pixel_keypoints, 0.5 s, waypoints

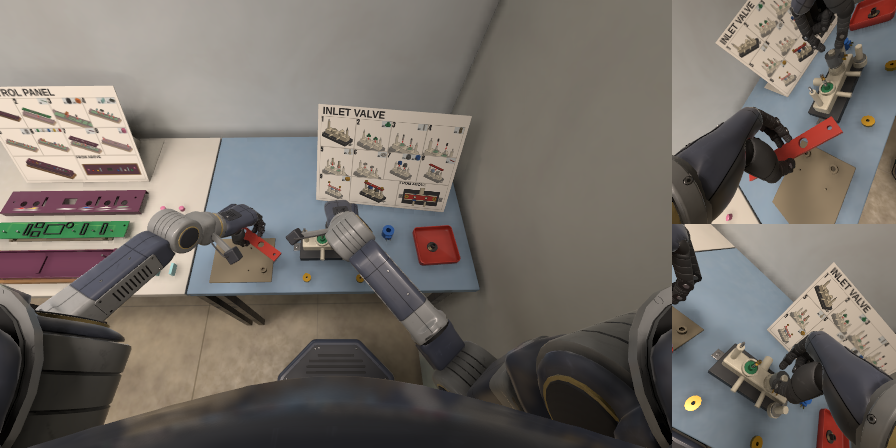R -5 15 742, -1 45 90, -11 -89 44, 8, tips 15 31 124, 15 63 125, 6 43 74, -10 40 66, -22 39 60. L -216 33 747, 0 46 89, -56 73 -39, 22, tips 13 -26 124, 24 -63 125, 5 -64 125, -10 -43 56, -22 -42 51. Base. Head 0 62. Camera 818, 0 -47 -88

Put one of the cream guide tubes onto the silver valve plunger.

R522488481518532480520514485t500501500i499500500m500500500r500500500l500500500 L403483498413524502420511494t503476492i498511496m500513495r500501500l500500500 B500500500 E499500
